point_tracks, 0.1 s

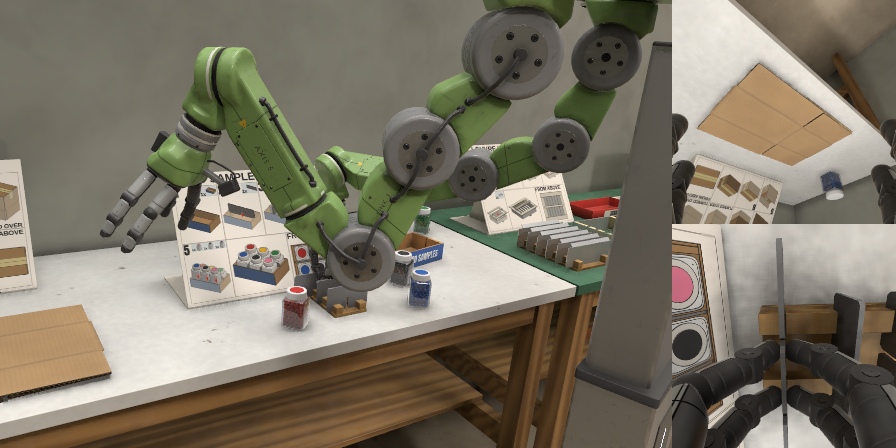R -20 115 1413, -7 95 30, 52 29 -80, 1, tips 18 -9 147, 18 8 148, -18 8 147, -18 -8 147. L -277 2 900, -52 80 31, -27 20 -94, 126, tips 18 74 147, 18 -74 147, -18 -74 147, -18 74 147. Base. Camera 594, 7 -95 -30
0: (329.9, 223.4, 1.377)
1: (324.2, 270.7, 1.421)
2: (328.8, 274.0, 1.405)
3: (0.018, -0.009, 0.147)
4: (0.018, 0.008, 0.148)
5: (-0.018, 0.008, 0.147)
6: (-0.018, -0.008, 0.147)
10: (183.6, 157.4, 0.862)
11: (118.4, 235.3, 0.831)
12: (173.7, 215.4, 0.969)
13: (0.018, 0.074, 0.147)
14: (0.018, -0.074, 0.147)
15: (-0.018, -0.074, 0.147)
16: (-0.018, 0.074, 0.147)
base: (0.000, 0.000, 0.000)

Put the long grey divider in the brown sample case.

0: (330.0, 223.4, 1.377)
1: (324.5, 270.9, 1.421)
2: (328.8, 273.9, 1.405)
3: (0.018, 0.002, 0.143)
4: (0.018, -0.007, 0.141)
5: (-0.018, -0.002, 0.141)
6: (-0.018, 0.002, 0.141)
10: (183.7, 157.4, 0.863)
11: (118.4, 235.2, 0.831)
12: (173.8, 215.5, 0.969)
